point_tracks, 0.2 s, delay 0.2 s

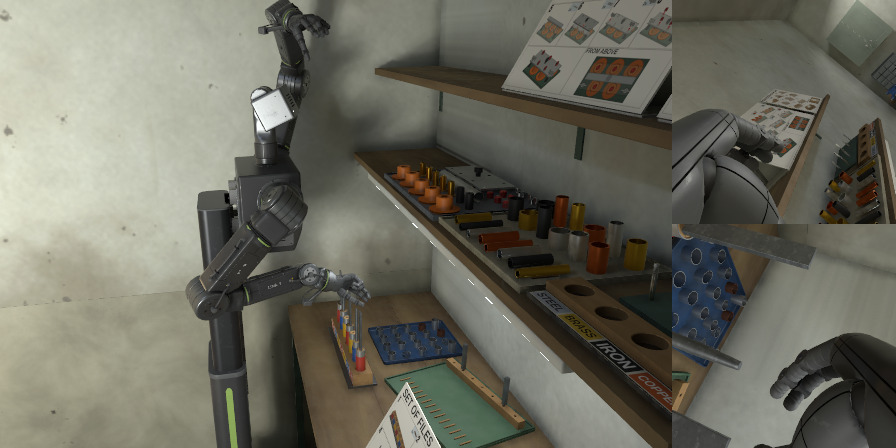R 82 229 1688, 81 57 -15, 36 -27 89, 34, tips 12 16 104, 20 63 105, 5 62 105, -9 35 54, -18 34 48. L -60 -457 1450, 42 89 -18, -33 34 88, 81, tips 13 10 103, 18 -89 104, 3 -90 105, -11 -90 102, -24 -88 86. Base. Camera 1816, -2 -95 -32
0: (330.2, 276.1, 1.706)
1: (359.7, 303.2, 1.664)
2: (365.3, 296.1, 1.712)
3: (0.012, 0.016, 0.104)
4: (0.020, 0.063, 0.105)
5: (0.005, 0.062, 0.105)
6: (-0.009, 0.035, 0.054)
7: (-0.018, 0.034, 0.048)
10: (293.0, 6.8, 1.472)
11: (306.3, 56.8, 1.495)
12: (317.6, 32.7, 1.406)
13: (0.013, 0.010, 0.103)
14: (0.018, -0.089, 0.104)
15: (0.003, -0.090, 0.105)
16: (-0.011, -0.090, 0.102)
17: (-0.024, -0.088, 0.086)
base: (0.000, 0.000, 0.000)

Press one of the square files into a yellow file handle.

0: (366.0, 283.8, 1.664)
1: (393.8, 313.3, 1.606)
2: (401.2, 307.2, 1.652)
6: (-0.009, 0.034, 0.055)
7: (-0.018, 0.034, 0.049)
10: (294.3, 6.8, 1.469)
11: (307.5, 57.0, 1.491)
12: (319.0, 33.0, 1.402)
